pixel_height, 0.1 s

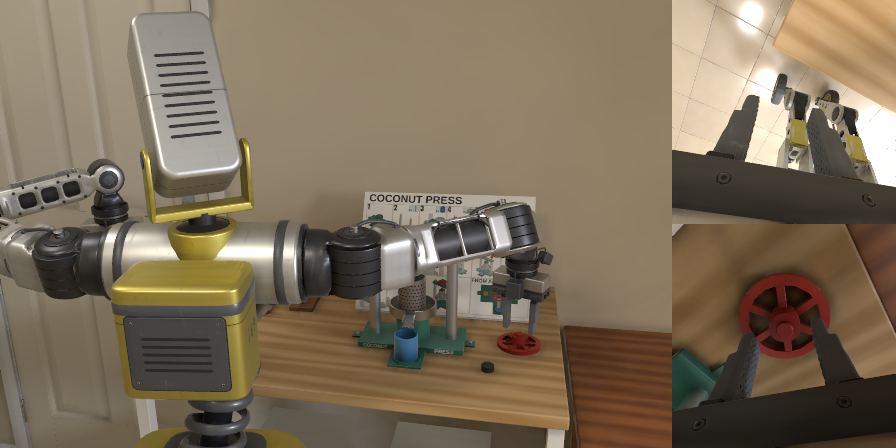R 374 670 1361, 0 100 0, 80 0 -60, 47. L -450 503 1287, 0 100 0, 100 0 0, 44. Base. Camera 720, -1 30 95, 100 3 0

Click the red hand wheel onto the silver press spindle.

R518332030500500500500 L119277217500500500500
